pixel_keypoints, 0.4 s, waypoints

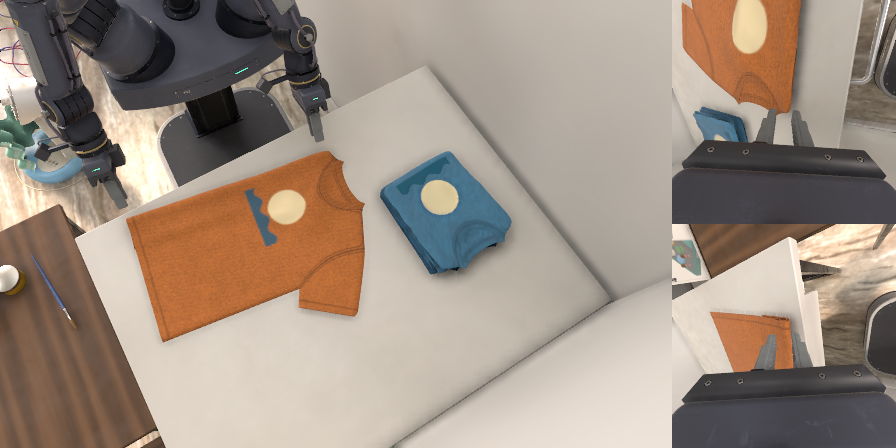R -450 -53 1078, 17 76 63, -33 -56 76, 22. L -43 -203 1146, 17 75 63, -33 -56 76, 22. Base. Camera 1880, 2 -37 -93

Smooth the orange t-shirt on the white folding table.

R258388496285469496284452496 L469287495477356497483368497
